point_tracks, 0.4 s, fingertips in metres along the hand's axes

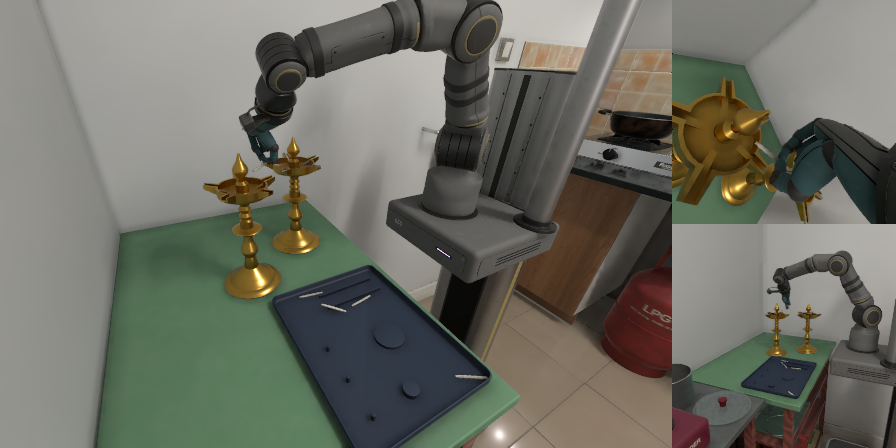R -138 -125 627, 12 78 61, -67 -39 63, 0, tips 15 32 90, 16 44 92, 5 38 54. Base. Camera 467, 4 -88 -48
0: (250.9, 102.8, 0.554)
1: (270.5, 163.7, 0.620)
2: (265.3, 161.2, 0.633)
3 thumb: (0.015, 0.032, 0.090)
4 index: (0.016, 0.044, 0.092)
5 middle: (0.005, 0.038, 0.054)
base: (0.000, 0.000, 0.000)

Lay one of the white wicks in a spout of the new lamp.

0: (252.2, 116.3, 0.566)
1: (271.3, 174.8, 0.632)
2: (266.3, 172.0, 0.645)
3 thumb: (0.016, 0.036, 0.088)
4 index: (0.017, 0.041, 0.089)
